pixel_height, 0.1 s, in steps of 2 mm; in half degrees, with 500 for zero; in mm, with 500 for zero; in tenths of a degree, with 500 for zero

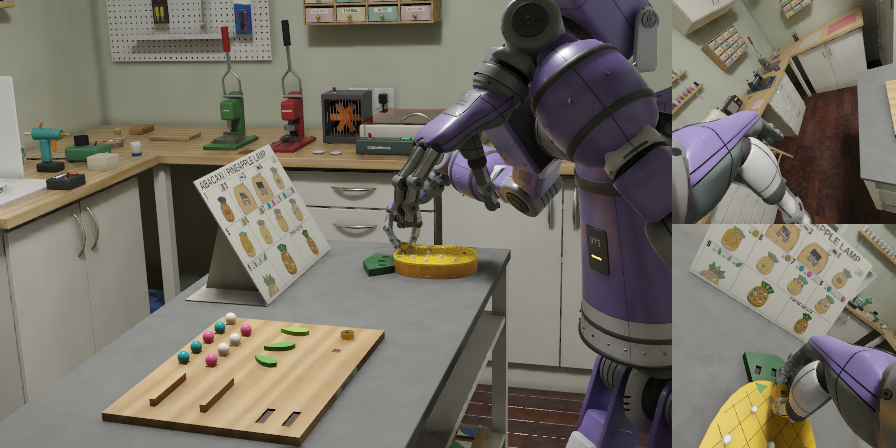R 130 644 2209, 0 100 -1, -91 0 41, 18, tips 15 30 124, 24 62 125, 6 63 125, -10 43 55. L 117 288 1125, 0 100 0, 93 0 37, 96, tips 15 12 123, 21 -106 124, 4 -106 125, -13 -107 122. Base. Camera 1569, -1 26 97, 100 4 0

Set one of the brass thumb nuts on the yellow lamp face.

R403241462501500500485t501512497i499494498m500495498r500500500 L446206641 B500500500
